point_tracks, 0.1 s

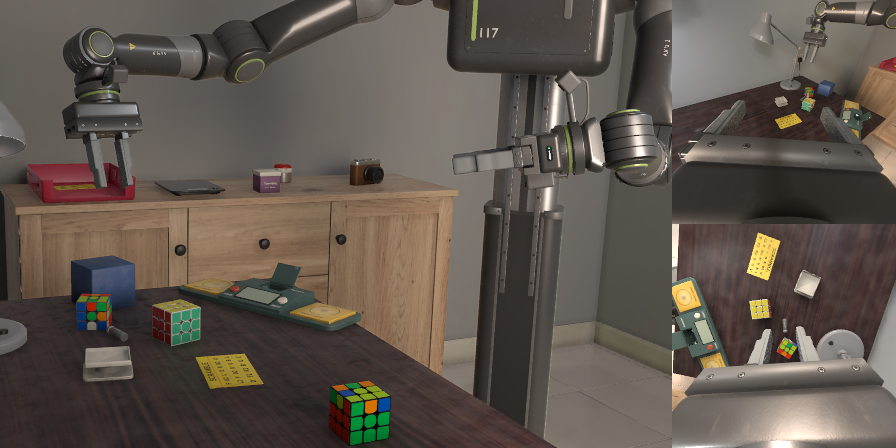R -348 -69 1322, 20 98 -7, -73 10 -67, 34. L 166 -80 1109, -98 12 16, 15 -12 98, 110. Camera 451, 4 -98 -19
0: (99.1, 104.7, 1.330)
1: (128.1, 177.8, 1.340)
2: (96.6, 180.0, 1.303)
10: (555.0, 149.6, 1.090)
11: (461.7, 159.8, 1.173)
12: (461.5, 164.5, 1.046)

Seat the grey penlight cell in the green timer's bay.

0: (99.3, 105.6, 1.330)
1: (128.3, 178.7, 1.340)
2: (96.8, 180.9, 1.303)
10: (554.9, 150.6, 1.090)
11: (461.7, 160.7, 1.174)
12: (461.5, 165.3, 1.046)
